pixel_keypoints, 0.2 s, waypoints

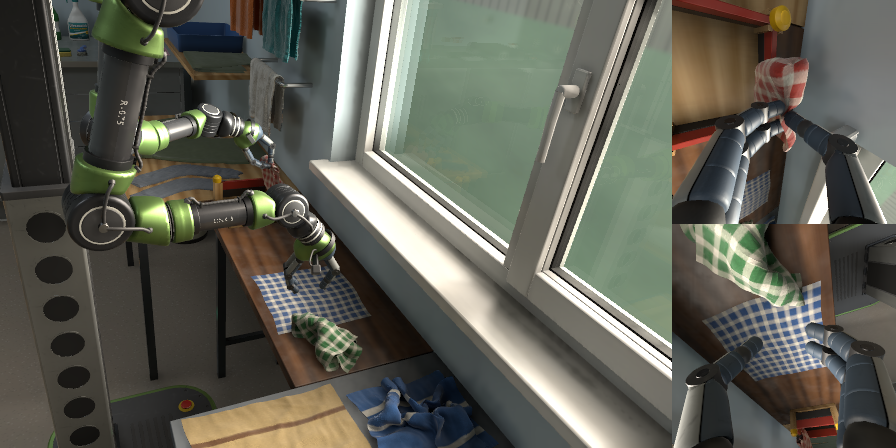R -61 137 1204, -13 78 62, -98 0 -21, 47, tips 0 -33 146, 12 32 147, -12 31 147. L -216 -194 1651, 43 65 63, 80 -59 6, 0, tips 0 9 144, 12 -7 147, -12 -4 147. Base. Camera 822, 10 -87 -48

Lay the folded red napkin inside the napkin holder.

R478529500488587501456588499t500500500i500500500m500500500 L410366502t500471481i500528484m500525484 B500500500
